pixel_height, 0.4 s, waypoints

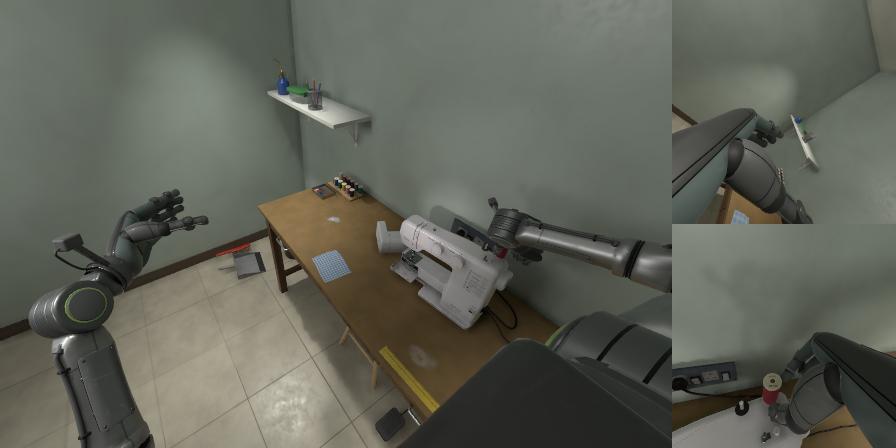R 534 614 642, 3 90 43, 100 -4 1, 22, tips 18 29 148, 18 83 149, 8 53 76, -12 50 68, -26 50 62. L -312 336 480, 70 -1 71, 71 -4 -70, 114, tips 18 13 147, 25 -124 148, 5 -124 149, -15 -125 145, -33 -123 122. Head -34 38. Camera 929, 0 62 79, 100 0 0

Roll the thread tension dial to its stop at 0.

R483251316491471469503t500497500i500503500m499498511r500497510l501497506 L185207593500500500500
